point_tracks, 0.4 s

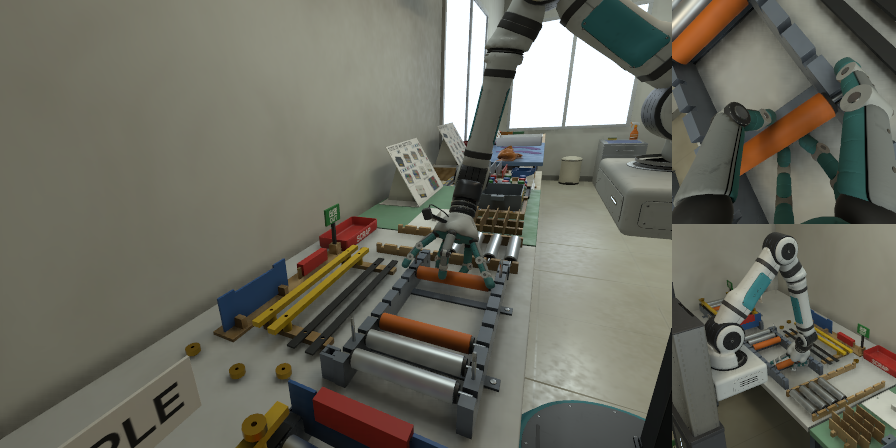R 256 120 778, -31 94 -16, 46 29 84, 41, tips 0 -29 147, 89 -29 145, 16 23 146, -17 23 146, -99 -33 140. Base. Camera 421, -8 -95 -31
0: (457.2, 226.1, 0.796)
1: (441.8, 272.0, 0.752)
2: (446.6, 276.2, 0.803)
3: (0.000, -0.029, 0.147)
4: (0.089, -0.029, 0.145)
5: (0.016, 0.023, 0.146)
6: (-0.017, 0.023, 0.146)
7: (-0.099, -0.033, 0.140)
base: (0.000, 0.000, 0.000)

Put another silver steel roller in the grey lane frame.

0: (458.7, 204.1, 0.796)
1: (445.1, 249.5, 0.751)
2: (448.5, 254.5, 0.805)
3: (0.000, -0.030, 0.147)
4: (0.103, -0.034, 0.137)
5: (0.017, 0.024, 0.146)
7: (-0.105, -0.034, 0.135)
